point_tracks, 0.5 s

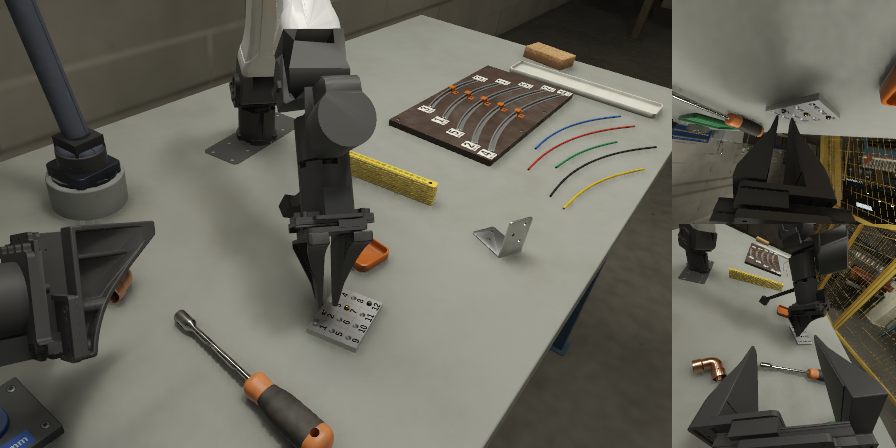R -193 7 512, 71 -8 70, 69 -7 -72, 75. L -11 82 641, 9 99 -7, 97 -7 24, 15. Camera 475, 9 -80 -59
0: (-33.8, 245.6, 0.428)
1: (100.5, 234.0, 0.546)
2: (145.1, 227.7, 0.478)
10: (316.5, 190.7, 0.649)
11: (340.5, 294.3, 0.645)
12: (310.1, 297.4, 0.636)

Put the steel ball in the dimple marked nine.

10: (314.7, 194.2, 0.650)
11: (338.5, 297.6, 0.646)
12: (308.1, 300.7, 0.638)
